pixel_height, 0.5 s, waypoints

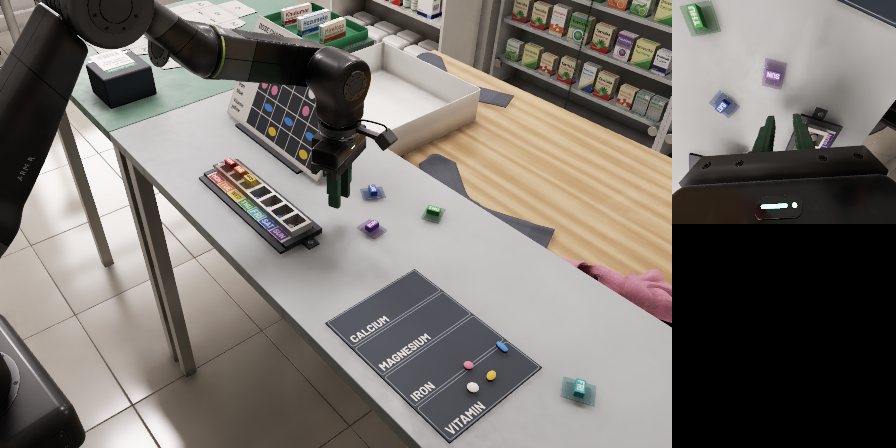R 2 660 875, -1 100 0, -47 0 -88, 25. Base. Camera 729, 0 64 77, 100 1 0

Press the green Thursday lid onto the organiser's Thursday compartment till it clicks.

R364207060500491500500
